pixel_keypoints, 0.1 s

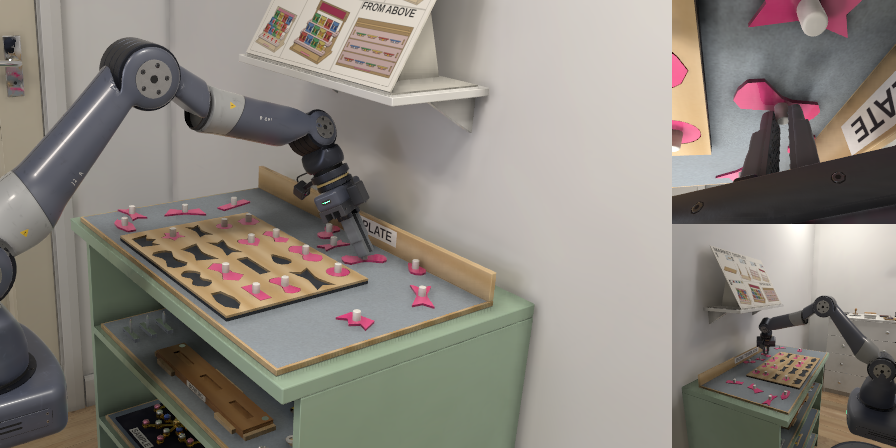R 50 43 1472, 41 90 12, 39 -30 87, 11. Base. Camera 568, 5 -94 -34

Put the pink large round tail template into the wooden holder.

R499440499524534501529528498 B500500500
